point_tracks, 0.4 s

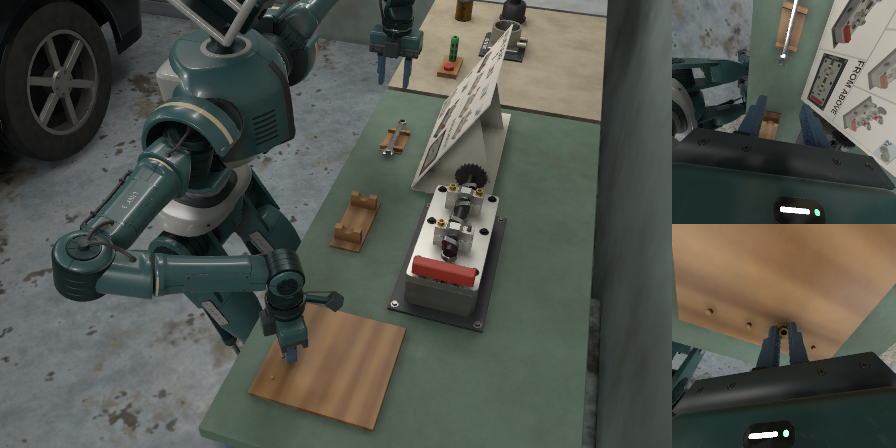R -85 234 1182, 0 75 67, 29 64 -71, 13. L 133 -333 1497, -1 75 66, 95 21 -23, 47. Base. Camera 1823, 0 -75 -66
0: (285.2, 307.5, 1.102)
1: (286.4, 343.8, 1.193)
2: (290.7, 357.8, 1.170)
10: (396.1, 30.2, 1.418)
11: (406.6, 81.6, 1.489)
12: (378.8, 77.0, 1.505)
base: (0.000, 0.000, 0.000)

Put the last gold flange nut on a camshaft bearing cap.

0: (285.2, 302.9, 1.094)
1: (287.2, 342.5, 1.181)
2: (289.9, 351.1, 1.166)
10: (396.3, 30.3, 1.418)
11: (406.8, 81.7, 1.489)
12: (378.9, 77.1, 1.505)
